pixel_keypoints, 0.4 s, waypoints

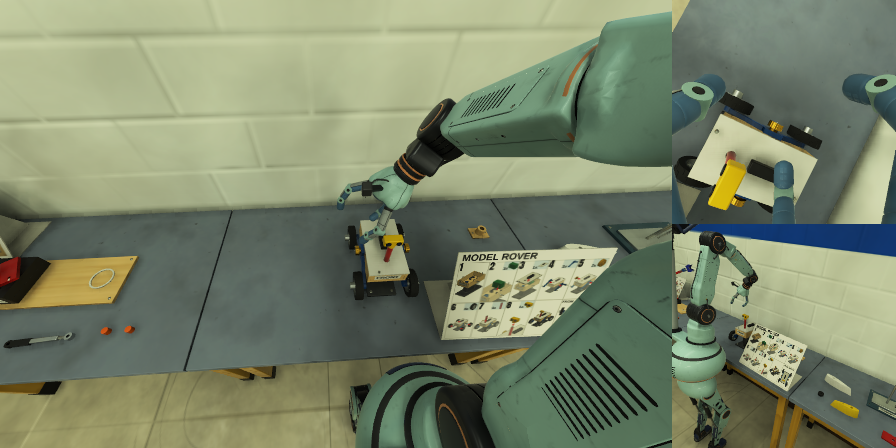R 57 -10 539, -51 58 64, -9 -77 63, 93, tips 0 -54 146, 47 27 146, -47 27 147. Base. Camera 767, 0 -62 -78

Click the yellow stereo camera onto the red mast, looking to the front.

R550445487508518461504456462t500500499i500500500m500501500 B500500500
